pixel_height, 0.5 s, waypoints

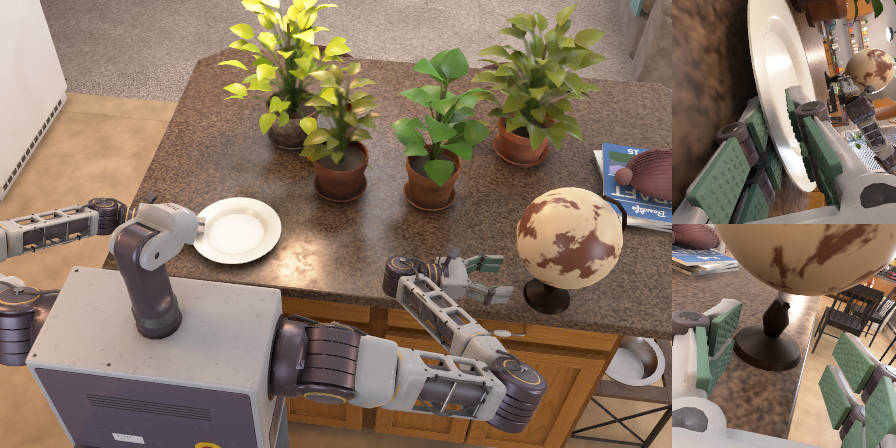R 384 1256 1005, 99 11 8, 8 1 -100, 76. L -334 1316 1206, 97 23 4, 23 -97 0, 16. Camera 1339, 1 73 68, 100 -1 0

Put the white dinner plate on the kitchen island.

R498278083 L194227027500500496518
